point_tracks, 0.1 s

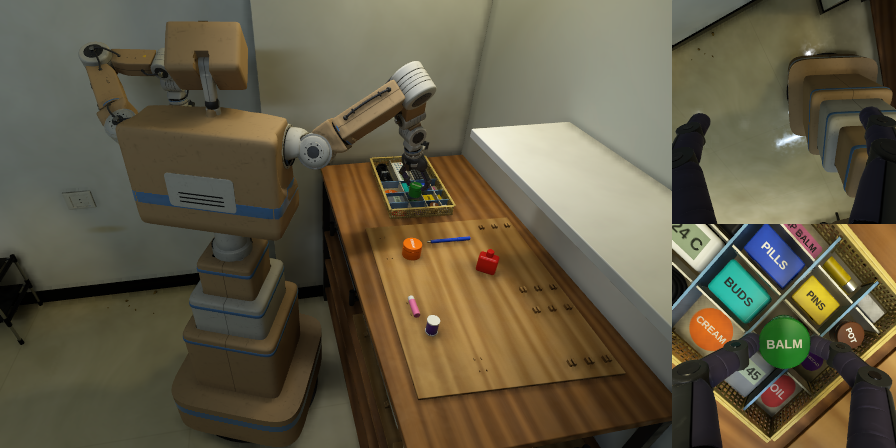R 280 -137 1511, 18 63 76, 76 39 -51, 39, tips 0 -27 146, 0 28 146. L -537 -284 1557, -1 80 60, 98 12 -15, 126, tips 0 75 146, 0 -74 147. Base. Camera 882, 1 -80 -60
0: (413.2, 158.8, 1.420)
1: (407.7, 181.2, 1.526)
2: (422.0, 186.9, 1.496)
3: (0.000, -0.027, 0.146)
4: (0.000, 0.028, 0.146)
10: (180.0, 113.2, 1.485)
11: (205.7, 146.7, 1.546)
12: (168.3, 142.8, 1.568)
13: (0.000, 0.075, 0.146)
14: (0.000, -0.074, 0.147)
base: (0.000, 0.000, 0.000)

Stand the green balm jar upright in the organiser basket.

0: (412.3, 163.6, 1.430)
1: (408.7, 185.9, 1.533)
2: (419.4, 190.3, 1.510)
3: (0.000, -0.016, 0.143)
4: (0.000, 0.011, 0.141)
10: (180.0, 113.2, 1.485)
11: (205.7, 146.8, 1.546)
12: (168.3, 142.8, 1.568)
